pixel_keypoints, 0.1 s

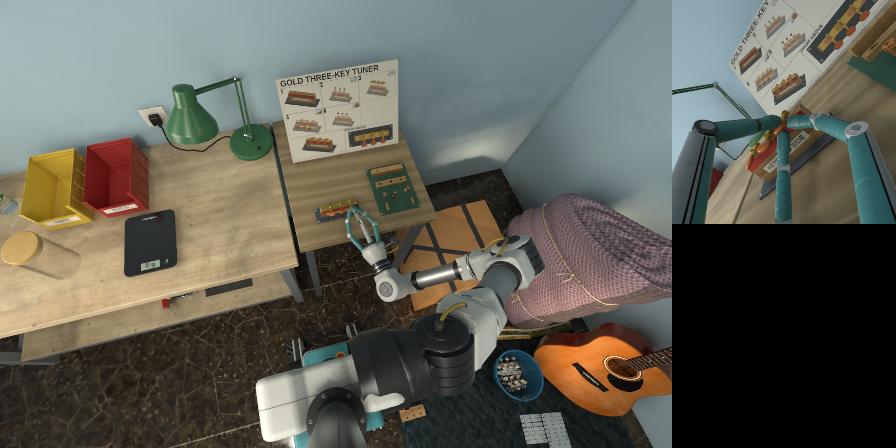R 58 -49 1116, -40 -85 35, 13 33 94, 7, tips 0 -10 199, 8 5 199, -9 5 199. Base. Camera 1052, 0 -41 -91

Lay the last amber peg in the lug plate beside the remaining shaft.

R531523500516476505516478496t500506498i499496499m500497499 B500500500
